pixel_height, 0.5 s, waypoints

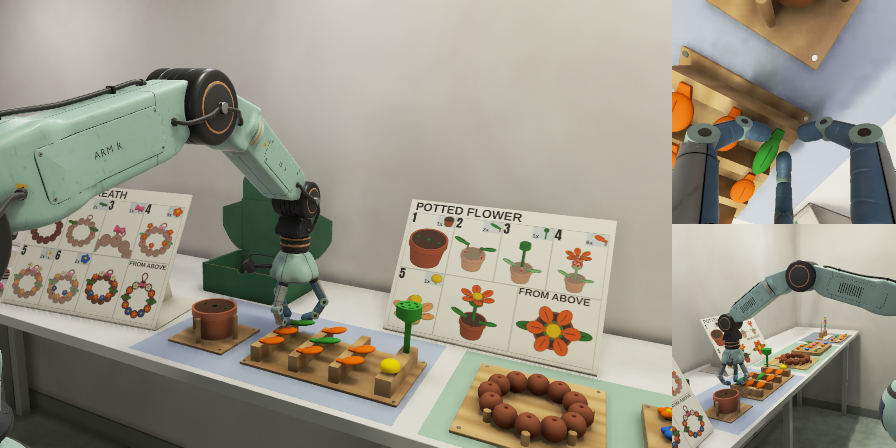R -74 424 1021, -1 100 -1, 45 2 89, 32, tips 0 -24 132, 21 12 133, -21 12 133. Base. Camera 457, 1 21 98, 100 -3 0

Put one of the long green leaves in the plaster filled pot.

R292322030500500500485t500503500i492495500m509495500 B500500500
